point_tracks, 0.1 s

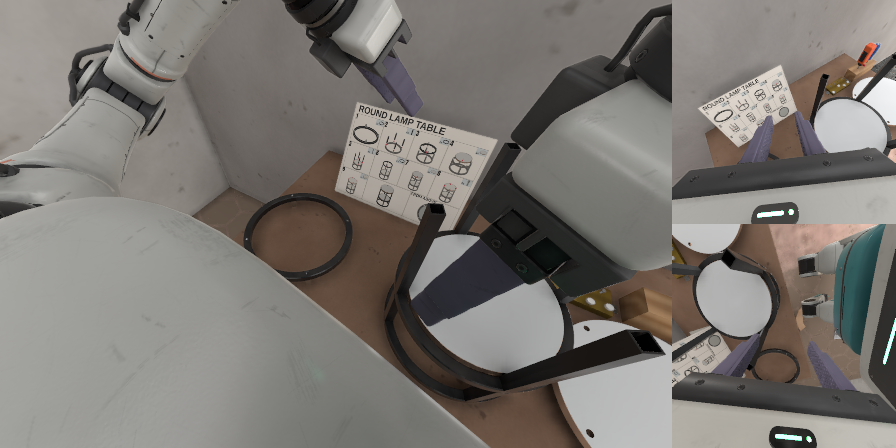R 117 47 222, -8 54 84, -84 42 -34, 90. L 98 -189 382, 60 16 78, 53 65 -54, 40. Base. Head 40 50. Camera 1244, 0 -64 -77
0: (598.7, 186.3, 0.121)
1: (506.5, 248.0, 0.241)
2: (423.3, 309.9, 0.203)
10: (358.1, 39.4, 0.288)
11: (414.2, 105.4, 0.365)
12: (387.2, 90.3, 0.398)
base: (0.000, 0.000, 0.000)
head: (0.696, 0.872)

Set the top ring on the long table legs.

0: (599.1, 186.6, 0.121)
1: (506.4, 248.1, 0.241)
2: (423.1, 310.2, 0.203)
10: (358.0, 39.3, 0.287)
11: (414.2, 105.4, 0.365)
12: (387.1, 90.3, 0.398)
base: (-0.001, 0.000, 0.128)
